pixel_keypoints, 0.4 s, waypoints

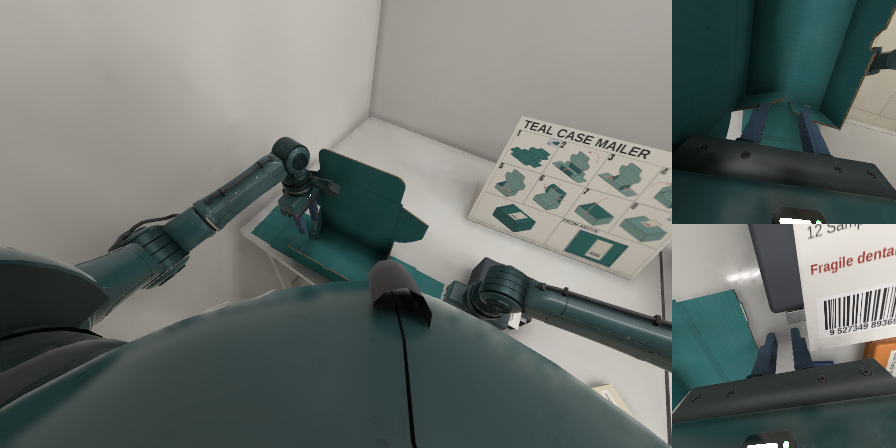R 282 216 581, 4 53 85, 85 43 -31, 20. L -73 -3 664, 9 66 75, -53 67 -52, 42. Base. Head 11 54. Camera 1377, 0 -59 -81

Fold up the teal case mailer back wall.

R623603522 L463443492462512482481481501 B500500500
